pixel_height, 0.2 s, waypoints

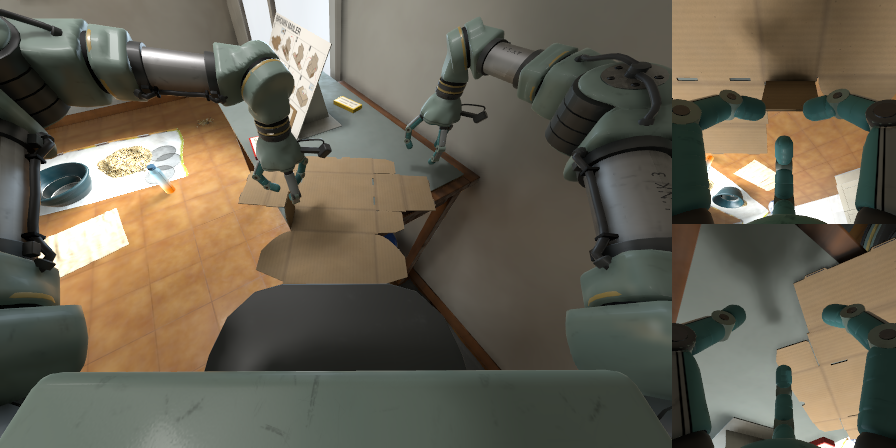R 260 393 552, 0 100 0, -82 0 -57, 77, tips 0 -47 147, 41 23 147, -40 23 147. L -111 383 376, 0 100 0, 46 0 -89, 38, tips 0 27 133, 23 -13 133, -23 -13 133. Base. Head 0 54. Camera 494, 0 81 59, 100 0 0

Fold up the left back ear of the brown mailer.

R426148100500500500499t500500500i500500500m499501500 L288189114500499501501t500500501i500500500m500500500 B500500500 E499500
